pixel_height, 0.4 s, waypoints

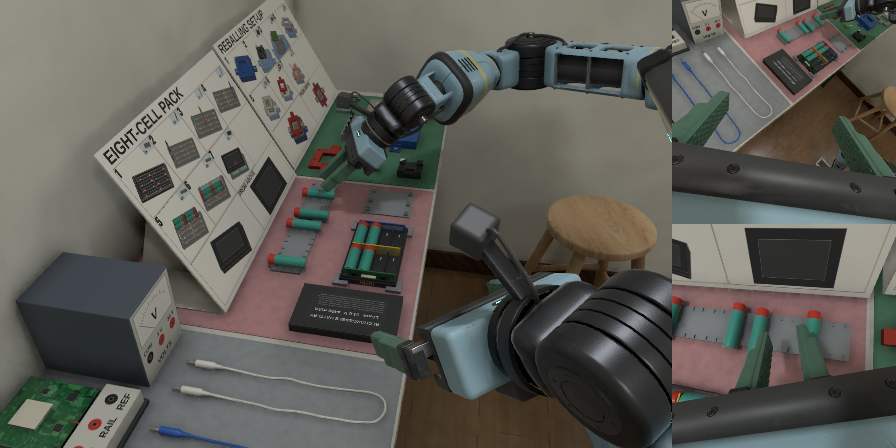R -26 569 944, -70 71 -4, -10 -5 99, 27. L 87 362 365, -30 59 75, 90 -9 43, 110. Base. Camera 634, -1 58 81, 100 2 0

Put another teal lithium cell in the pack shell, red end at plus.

R315174054495538495500 L443317272 B500500500
